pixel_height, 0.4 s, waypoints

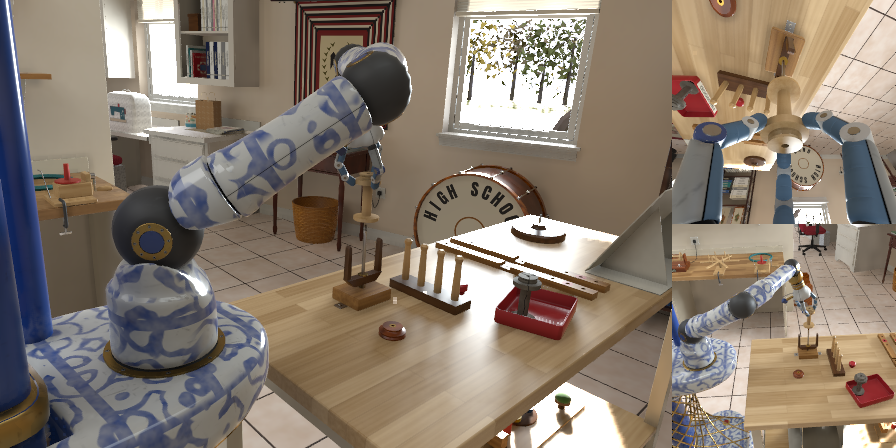R 77 225 1113, 18 94 30, -48 -18 86, 46, tips 0 -30 146, 27 16 146, -28 16 146. Base. Camera 518, 1 29 96, 100 -4 0

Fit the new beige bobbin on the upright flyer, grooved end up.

R367183278504500499485t500513495i484490493m517491493 B500500500
